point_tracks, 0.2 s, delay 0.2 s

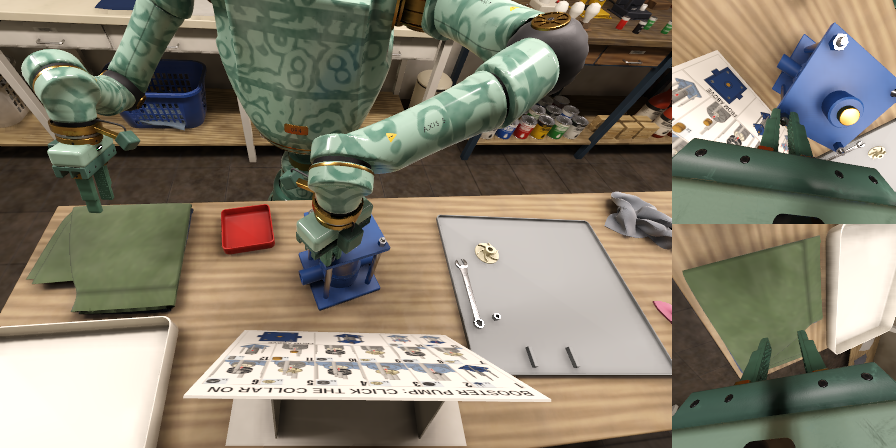R -451 -46 595, -15 82 56, 14 57 -81, 38. L -9 54 541, -8 58 81, 76 -49 43, 12. Base. Camera 660, 8 -59 -81
0: (80.1, 138.0, 0.528)
1: (106.5, 191.3, 0.618)
2: (92.2, 206.9, 0.571)
10: (335.3, 211.8, 0.444)
11: (336.9, 249.0, 0.548)
12: (322.8, 258.8, 0.535)
base: (0.000, 0.000, 0.000)

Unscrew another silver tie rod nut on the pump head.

0: (80.1, 137.9, 0.528)
1: (106.5, 191.3, 0.618)
2: (92.2, 206.8, 0.571)
10: (336.0, 212.1, 0.443)
11: (333.0, 249.7, 0.546)
12: (327.8, 258.4, 0.535)
